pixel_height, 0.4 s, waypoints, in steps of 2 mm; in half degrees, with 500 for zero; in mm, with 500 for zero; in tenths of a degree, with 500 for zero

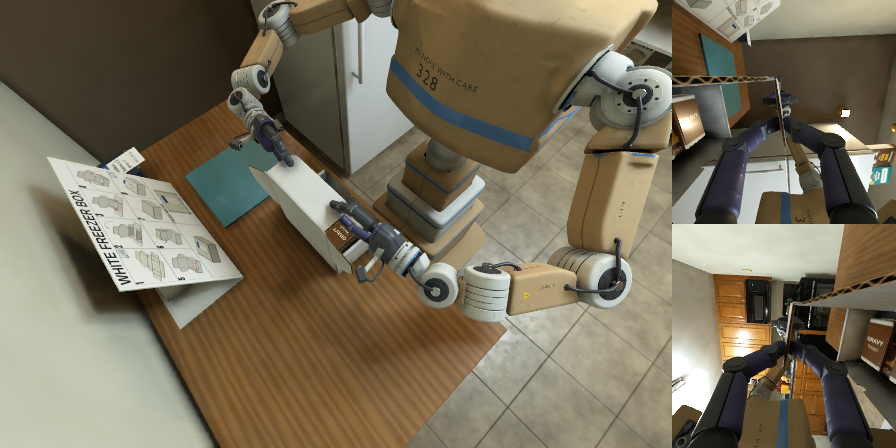R -142 515 414, 55 -5 -83, 2 100 -5, 0, tips 0 -3 145, 0 9 145. L -41 516 299, -75 -5 66, 4 -100 -3, 0, tips 0 4 145, 0 -8 146. Base. Camera 1574, -7 89 45, 100 8 0

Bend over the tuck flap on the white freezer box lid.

R289172514474501530501t500529479i500459469 L334216514474500530501t500469478i500543466 B500500500
